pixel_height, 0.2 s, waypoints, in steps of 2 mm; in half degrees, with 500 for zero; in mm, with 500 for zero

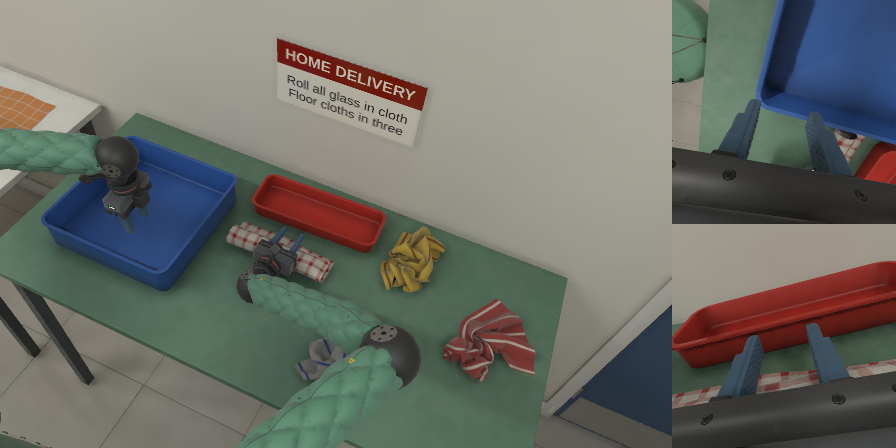R -26 1230 943, 42 11 90, 91 0 -43, 44. L -391 1047 825, 0 100 0, 34 0 94, 46. Camera 2140, 6 78 63, 100 -8 0

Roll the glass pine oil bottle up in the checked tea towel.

R291233460500500500500 L135219547
